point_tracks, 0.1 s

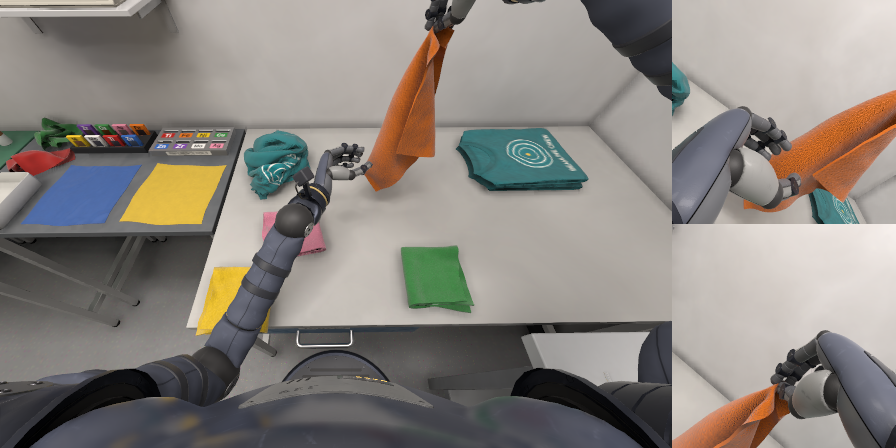R 169 -332 412, -13 9 99, -23 -97 5, 0, tips 12 48 120, 23 54 125, 3 58 127, -12 49 122, -28 51 109. L 62 -149 564, 92 -27 27, 37 81 -46, 31, tips 15 -27 123, 21 -70 125, 4 -74 125, -12 -72 121, -28 -74 109. Base. Head 0 56. Camera 1427, 0 -56 -83
0: (489.6, -63.8, 0.293)
1: (437.2, 30.5, 0.411)
2: (434.2, 19.4, 0.412)
3: (0.012, 0.048, 0.120)
4: (0.023, 0.054, 0.125)
5: (0.003, 0.058, 0.127)
6: (-0.012, 0.049, 0.122)
7: (-0.028, 0.051, 0.109)
10: (312.3, 169.3, 0.532)
11: (366.7, 165.8, 0.553)
12: (357.3, 150.7, 0.576)
13: (0.015, -0.027, 0.123)
14: (0.021, -0.070, 0.125)
15: (0.004, -0.074, 0.125)
16: (-0.012, -0.072, 0.121)
17: (-0.028, -0.074, 0.109)
base: (0.000, 0.000, 0.000)
head: (-0.001, 0.976)

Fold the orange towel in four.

0: (489.4, -64.1, 0.293)
1: (437.0, 30.2, 0.411)
2: (434.0, 19.1, 0.412)
3: (0.021, 0.078, 0.101)
4: (0.019, 0.032, 0.114)
5: (0.005, 0.042, 0.119)
10: (323.2, 172.1, 0.528)
11: (377.7, 164.0, 0.544)
12: (366.5, 149.7, 0.570)
13: (0.015, -0.026, 0.123)
15: (0.004, -0.074, 0.126)
16: (-0.012, -0.071, 0.121)
17: (-0.028, -0.073, 0.109)
